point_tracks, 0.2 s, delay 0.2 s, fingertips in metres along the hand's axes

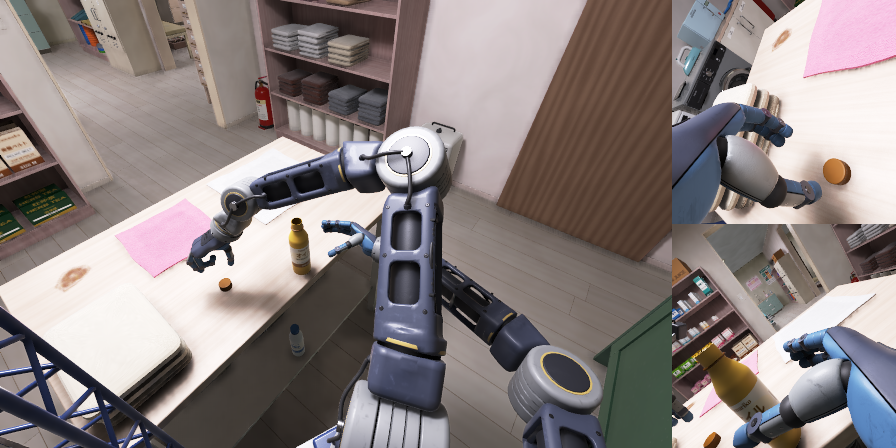R -18 34 776, -98 16 -8, -17 -68 71, 81, tips 13 -10 103, 18 89 104, 3 90 105, -11 90 102. L -278 92 742, 0 72 69, 98 -13 13, 51, tips 13 -8 104, 20 -71 105, 5 -71 106, -8 -34 55. Camera 1396, 0 -73 -69
0: (375.9, 229.0, 0.786)
1: (331.0, 252.7, 0.740)
2: (324.5, 223.0, 0.812)
3 thumb: (0.013, -0.010, 0.103)
4 index: (0.018, 0.089, 0.104)
5 middle: (0.003, 0.090, 0.105)
6 ring: (-0.011, 0.090, 0.102)
10: (199.1, 225.5, 0.659)
11: (230.3, 260.4, 0.747)
12: (198.7, 265.0, 0.737)
13 thumb: (0.013, -0.008, 0.104)
14 index: (0.020, -0.071, 0.105)
15 middle: (0.005, -0.071, 0.106)
16 ring: (-0.008, -0.034, 0.055)

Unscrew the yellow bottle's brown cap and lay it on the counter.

done
